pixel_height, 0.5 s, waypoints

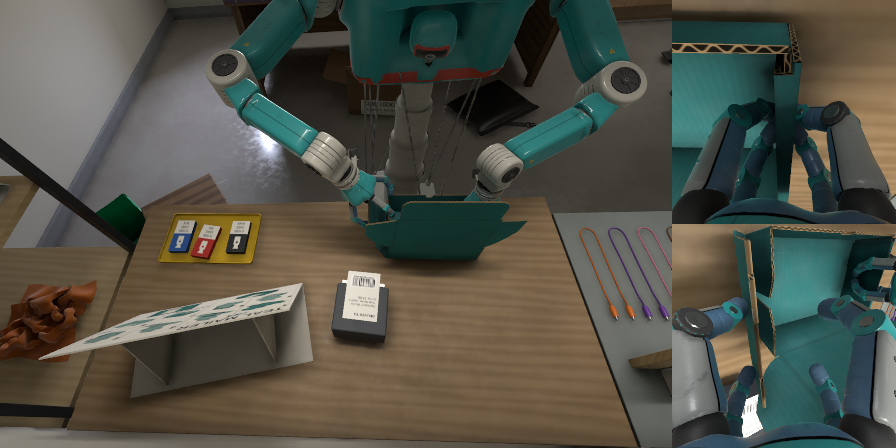R 53 665 451, 53 85 -2, 57 -37 -73, 77, tips 0 -46 123, 45 0 123, 0 44 123, -48 0 123. L 307 772 451, -1 99 -11, 73 8 67, 10, tips 0 12 122, 11 0 122, 0 -12 123, -12 0 122. Base. Camera 810, -6 85 52, 100 7 0

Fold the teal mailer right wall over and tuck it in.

R414207141485503522525t500488499i512500500m500513500r490500500 L472225033501500500490t498479486i470499478m495535468r536499467 B500500500
